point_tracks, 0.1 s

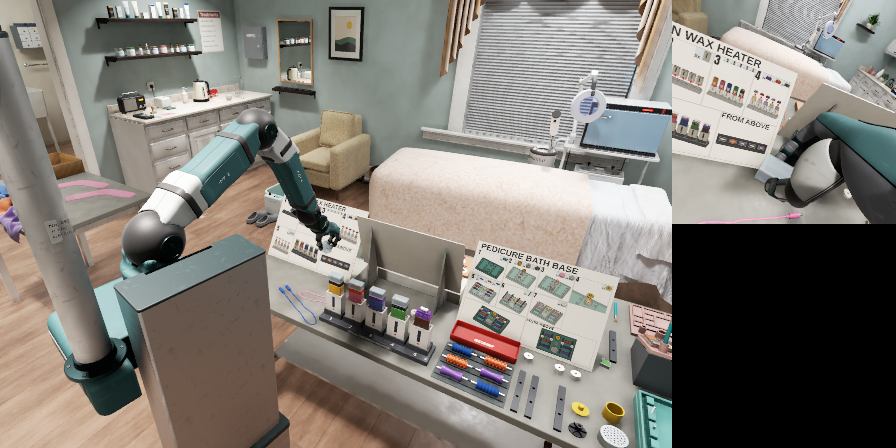R -39 78 1421, -18 74 65, 80 -28 53, 20, tips 15 29 124, 20 63 125, 4 65 125. Base. Camera 958, 1 -89 -46
0: (329.8, 219.6, 1.343)
1: (319.6, 246.4, 1.410)
2: (328.7, 243.0, 1.431)
3: (0.015, 0.029, 0.124)
4: (0.020, 0.063, 0.125)
5: (0.004, 0.065, 0.125)
base: (0.000, 0.000, 0.000)

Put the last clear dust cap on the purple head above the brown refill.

0: (329.8, 219.6, 1.343)
1: (321.4, 245.7, 1.414)
2: (327.1, 243.6, 1.427)
3: (0.016, 0.046, 0.119)
4: (0.020, 0.051, 0.121)
5: (0.004, 0.060, 0.123)
base: (-0.046, 0.000, 0.024)
